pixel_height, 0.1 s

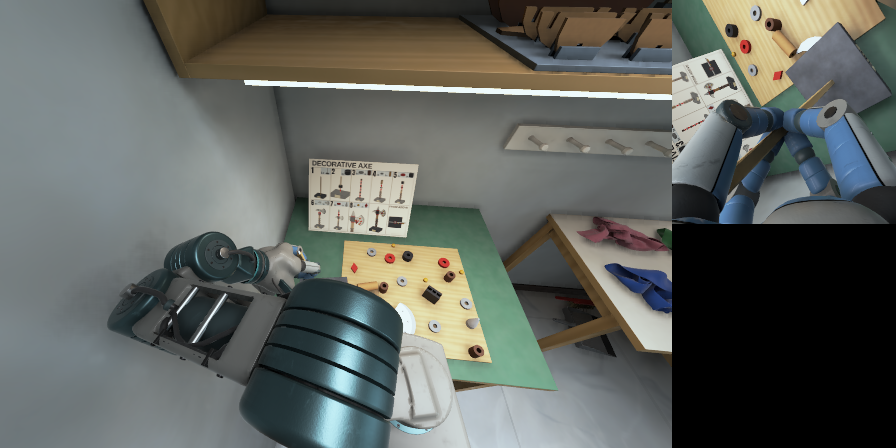R -67 489 256, 46 81 35, -88 47 7, 5, tips 0 -11 157, 10 0 156, 0 12 156, -11 0 157. Base. Camera 771, 0 77 64, 100 0 0

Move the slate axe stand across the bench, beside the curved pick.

R299279281507505501495t500526482i466500474m500464473r535500472 B500500500
